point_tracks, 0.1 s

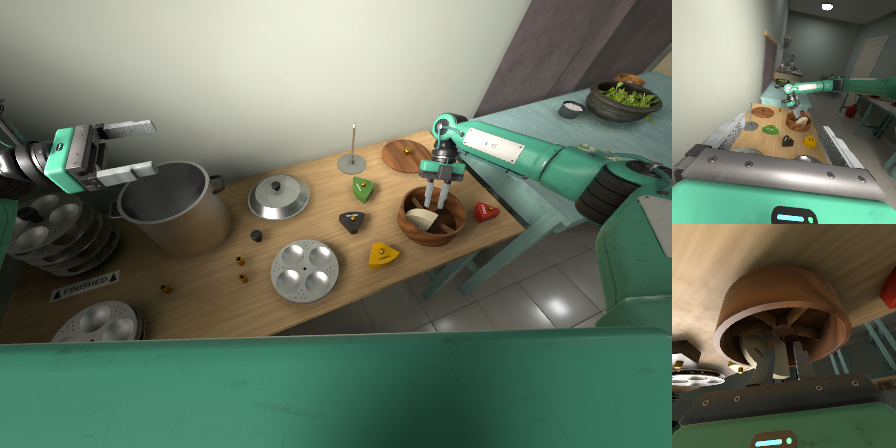R 290 -61 728, -8 94 34, 99 11 -7, 28. L -328 -135 427, 91 -29 28, 40 76 -51, 110. Camera 639, 0 -57 -82
0: (442.1, 161.0, 0.687)
1: (424.7, 201.7, 0.729)
2: (441.3, 203.3, 0.726)
10: (61.0, 160.4, 0.393)
11: (146.4, 169.9, 0.394)
12: (145.8, 124.6, 0.460)

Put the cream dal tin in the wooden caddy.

0: (446.9, 163.8, 0.702)
1: (423.7, 201.4, 0.738)
2: (440.0, 206.2, 0.728)
10: (61.2, 160.5, 0.393)
11: (146.6, 170.0, 0.394)
12: (145.9, 124.6, 0.460)
